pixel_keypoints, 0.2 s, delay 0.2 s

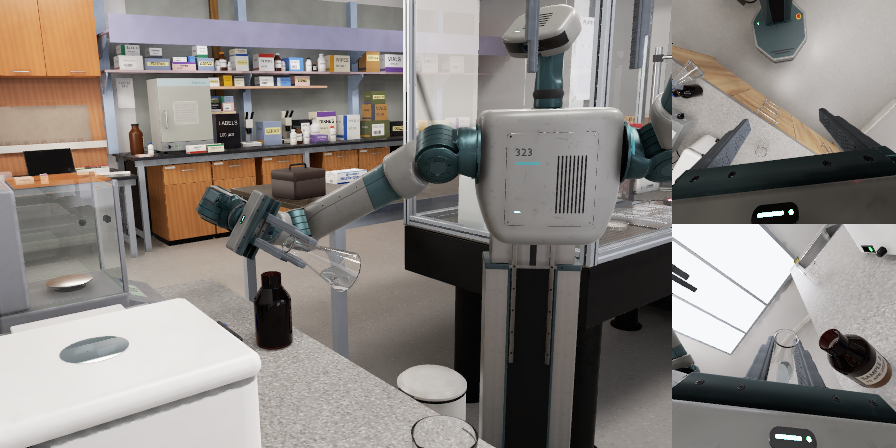R -61 51 1071, 75 35 -57, -45 89 -4, 35. L 354 -231 817, 3 98 21, 98 1 -19, 128. Camera 1351, -3 -98 -21

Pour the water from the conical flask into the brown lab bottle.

R414523492462528488458563494 L750133500800255500691261500
